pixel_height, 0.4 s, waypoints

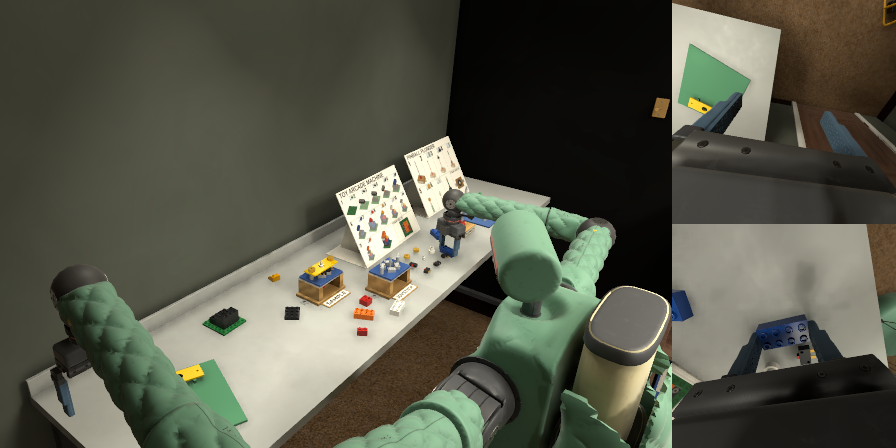R 460 990 1886, 0 100 0, 57 0 -82, 63. L -409 691 755, 0 100 0, -64 0 -77, 110. Base. Camera 1009, 1 43 90, 100 -2 0

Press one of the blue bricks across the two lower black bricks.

R446240061500502500487 L101388319
